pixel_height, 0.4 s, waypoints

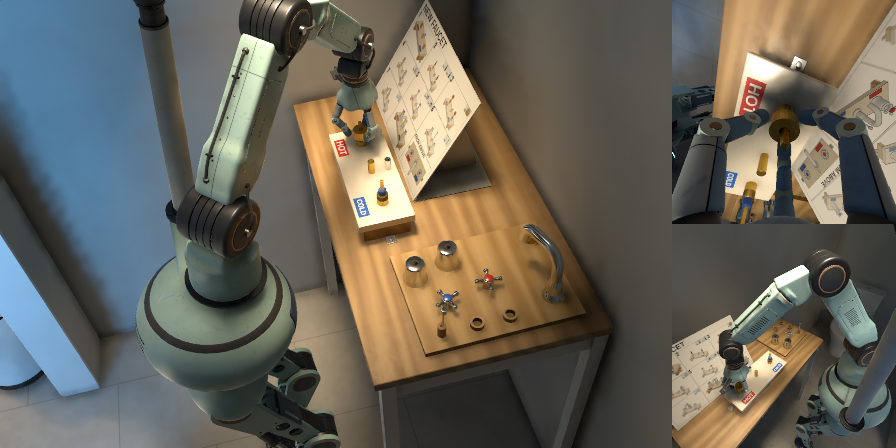R -50 1218 1365, 0 100 -1, 100 0 7, 40, tips 0 -28 147, 24 14 146, -24 14 146. Base. Camera 1323, -7 75 66, 100 9 0

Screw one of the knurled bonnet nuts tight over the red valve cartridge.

R359129106501392500501t500499500i500500500m500500500 B500500500
